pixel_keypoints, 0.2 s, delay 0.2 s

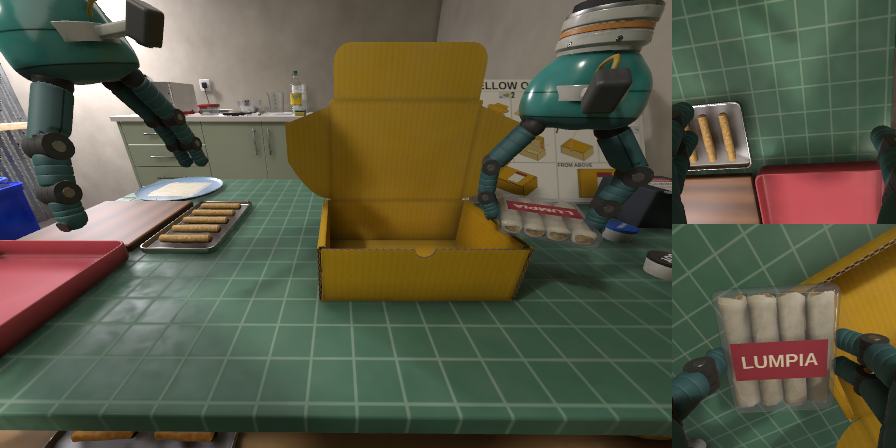R 227 -16 287, 0 90 43, -89 -20 42, 76, tips 0 -50 146, 12 44 147, -12 44 147. L -198 -49 264, 13 85 51, -18 53 -83, 126, tips 0 75 145, 12 -74 147, -12 -74 146. Base. Head 0 26. Camera 220, 0 -90 -43

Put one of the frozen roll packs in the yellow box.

R616288611630455655563452535t500523498i500480498m500480497 L231214498234478498354395499t500501501i500500500m500500500 B500500500 E501500
